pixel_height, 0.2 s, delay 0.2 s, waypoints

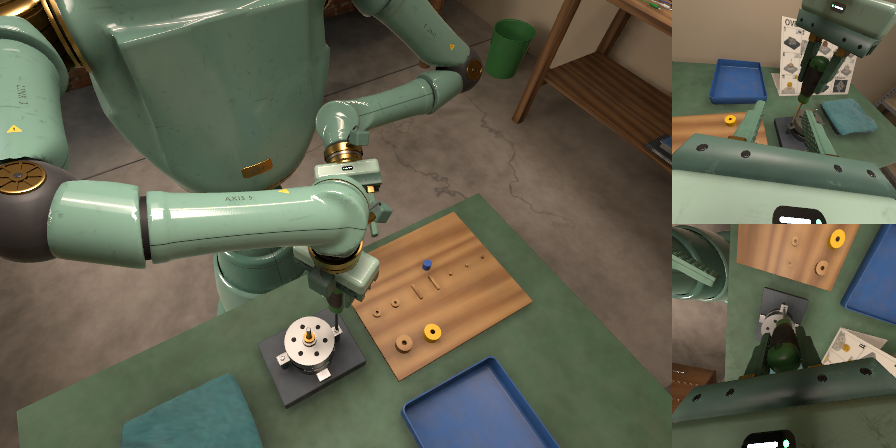R 3 588 283, 2 100 1, 84 -1 -54, 33. L 35 585 395, 14 33 -93, -99 1 -15, 52. Base. Camera 820, 0 82 57, 100 0 0

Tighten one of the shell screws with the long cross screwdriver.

R336293228501603500490 L355231235500500500500 B500500500
